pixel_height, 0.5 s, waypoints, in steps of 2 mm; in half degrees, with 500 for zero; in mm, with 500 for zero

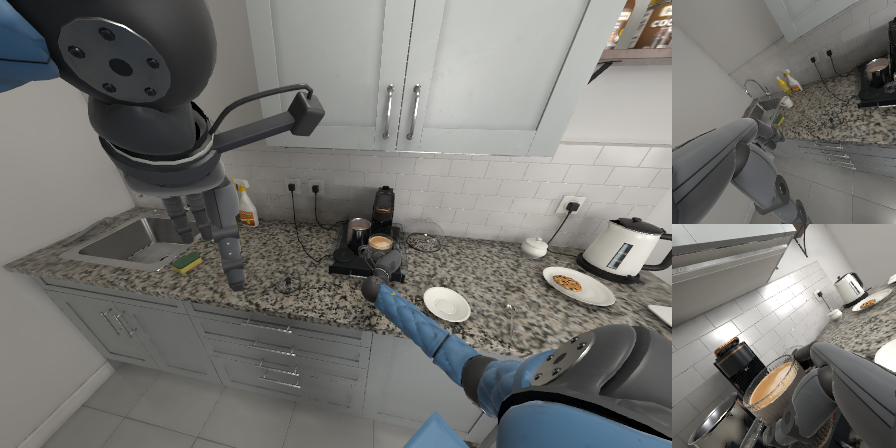R 160 478 662, -22 21 95, 96 -10 25, 73, tips 13 1 123, 28 91 125, 6 90 124, -16 88 121. L -137 164 223, 0 100 0, 56 0 -83, 96, tips 17 13 122, 29 -106 124, 6 -107 125, -18 -107 121. Camera 1550, 0 50 87, 100 0 0

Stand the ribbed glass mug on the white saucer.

R431267527501543503485t506547493i498475499m500483498r500494500 L223249693500500500500
